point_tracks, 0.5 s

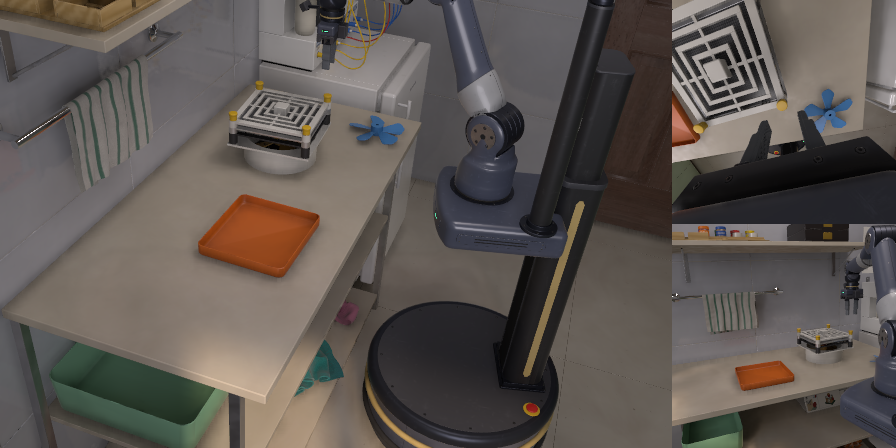R -21 -448 2036, -7 81 58, 26 -54 80, 41. Base. Camera 1087, 7 -81 -58
0: (330.3, 18.3, 1.966)
1: (324.5, 64.8, 2.012)
2: (330.4, 56.7, 2.060)
base: (0.000, 0.000, 0.000)

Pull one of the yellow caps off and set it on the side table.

0: (330.1, 24.5, 1.976)
1: (324.1, 70.6, 2.021)
2: (330.0, 62.4, 2.069)
